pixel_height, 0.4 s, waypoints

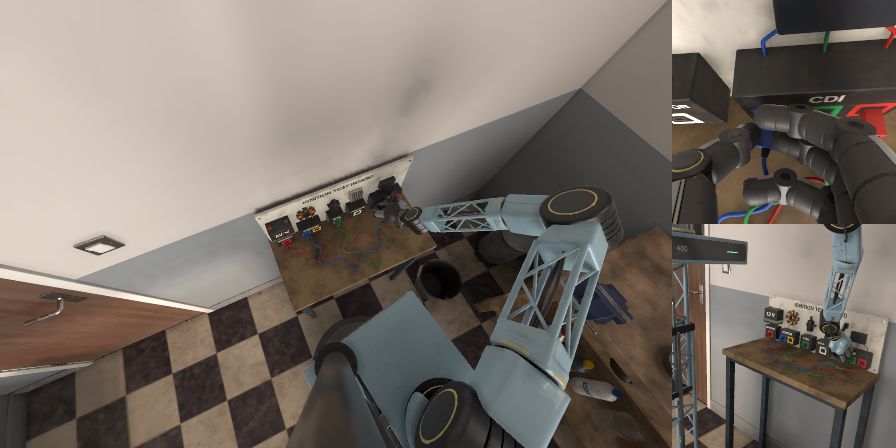R 228 1071 560, -30 75 59, 93 10 35, 11, tips 0 -35 179, 30 -15 157, 0 -1 168, -30 -23 137. Base. Head 56 66. Camera 1132, 0 91 41, 100 0 0

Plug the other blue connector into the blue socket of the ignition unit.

R382207060500495500489t500514497i500500500m500485491r500500500 B500500500
